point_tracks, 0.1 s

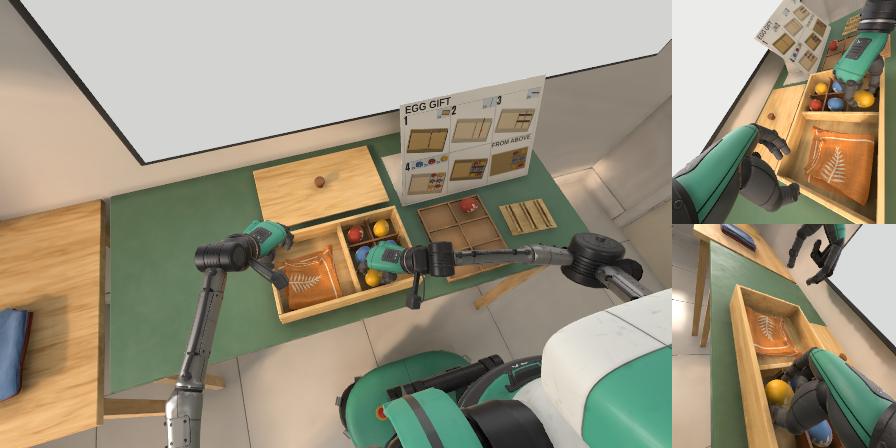R 97 132 892, -9 47 88, -90 -41 12, 22, tips 15 20 124, 15 70 125, 7 45 63, -10 43 56, -22 42 51. L -132 70 792, -1 46 89, -46 78 -42, 42, tips 15 -18 124, 24 -75 125, 7 -75 125, -10 -40 66, -21 -39 60. Base. Camera 909, 1 -46 -89
0: (382.9, 256.6, 0.786)
1: (380.4, 278.2, 0.889)
2: (365.3, 271.0, 0.894)
3: (0.015, 0.020, 0.124)
4: (0.015, 0.070, 0.125)
5: (0.007, 0.045, 0.063)
6: (-0.010, 0.043, 0.056)
7: (-0.022, 0.042, 0.051)
10: (268.5, 230.5, 0.685)
11: (269.4, 265.3, 0.779)
12: (283.9, 242.9, 0.804)
13: (0.015, -0.018, 0.124)
14: (0.024, -0.075, 0.125)
15: (0.007, -0.075, 0.125)
16: (-0.010, -0.040, 0.066)
17: (-0.021, -0.039, 0.060)
base: (0.000, 0.000, 0.000)

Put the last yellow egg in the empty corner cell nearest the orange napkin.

0: (382.1, 258.9, 0.799)
1: (377.0, 278.6, 0.903)
2: (367.4, 274.1, 0.906)
3: (0.016, 0.036, 0.121)
4: (0.017, 0.055, 0.122)
5: (0.007, 0.044, 0.063)
6: (-0.011, 0.043, 0.056)
7: (-0.021, 0.041, 0.051)
10: (268.6, 230.5, 0.685)
11: (269.4, 265.4, 0.778)
12: (284.0, 242.9, 0.804)
